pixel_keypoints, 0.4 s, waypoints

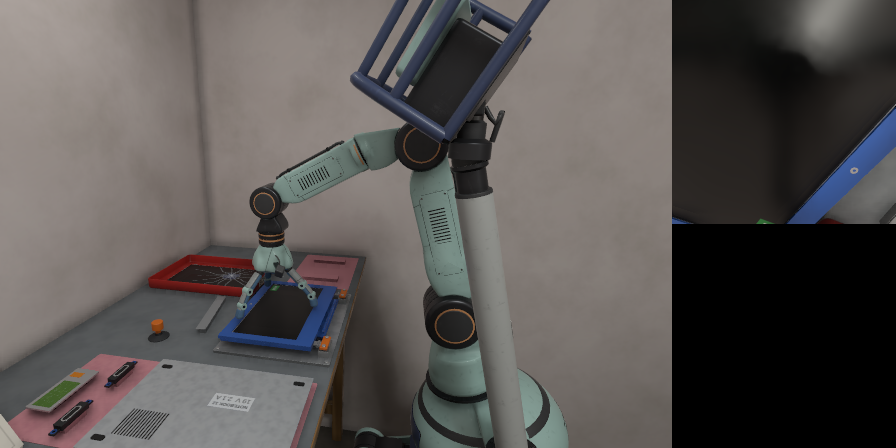R -150 189 881, -1 96 26, -98 -5 17, 142, tips 0 -98 136, 85 49 136, -85 49 137. Base. Camera 435, 2 -97 -26

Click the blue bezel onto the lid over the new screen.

R434545501t500498499i501501499m498501499 B499500500
